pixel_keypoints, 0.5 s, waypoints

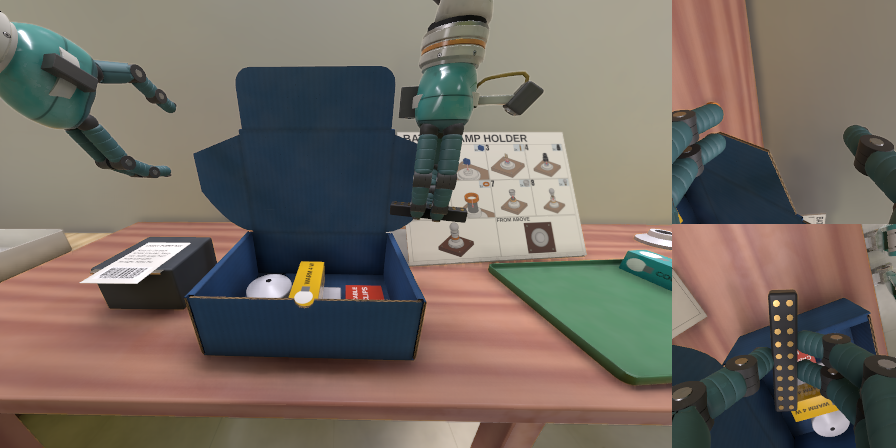R 118 -25 288, 0 93 37, -34 35 -87, 12, tips 0 -15 145, 12 15 147, -12 15 147. L -262 -130 331, 18 12 98, 9 -99 10, 84, tips 0 51 146, 12 -50 147, -12 -50 147. Base. Head 2 22. Camera 255, 0 -93 -38

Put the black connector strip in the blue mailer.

R528418621523539585524550625t500513495i500491497m500491497 L205276502329318502317422500t500500500i500500500m500500500 B500500500
